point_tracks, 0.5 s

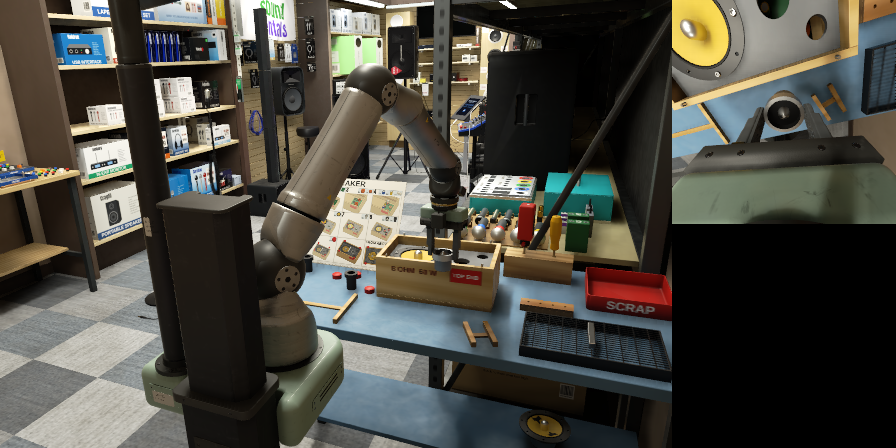R 276 73 1308, 4 95 30, 83 14 -54, 55. Base. Camera 655, -4 -95 -31
0: (443.2, 206.5, 1.272)
1: (428.7, 249.0, 1.328)
2: (456.2, 253.8, 1.288)
base: (0.000, 0.000, 0.000)

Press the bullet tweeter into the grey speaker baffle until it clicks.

0: (459.4, 196.8, 1.365)
1: (446.9, 237.2, 1.419)
2: (469.5, 240.8, 1.384)
